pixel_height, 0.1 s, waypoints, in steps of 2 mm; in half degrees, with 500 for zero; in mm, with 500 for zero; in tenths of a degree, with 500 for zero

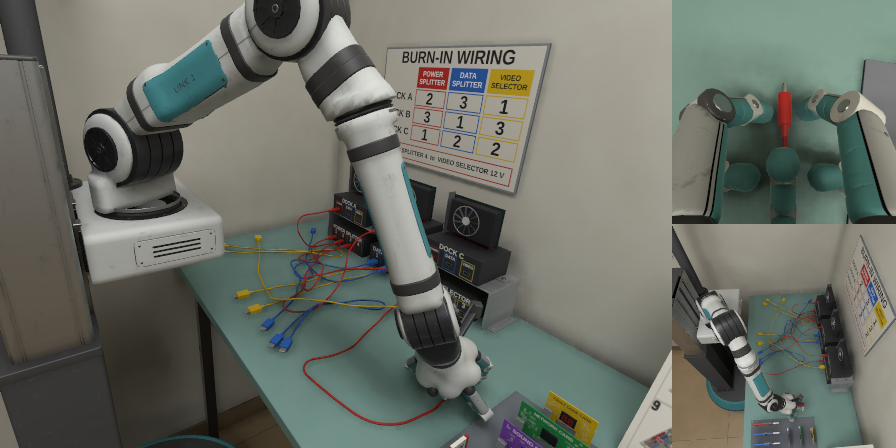R 239 497 527, 41 82 40, -6 46 -88, 35, tips 0 -29 146, 29 -9 147, 16 22 108, 12 -17 93, -25 -9 108. Base. Camera 1305, 2 36 93, 100 -6 0

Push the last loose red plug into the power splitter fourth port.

R455386402500500500499t500501499i500500500m500500500r500500500l500500500 B500500500
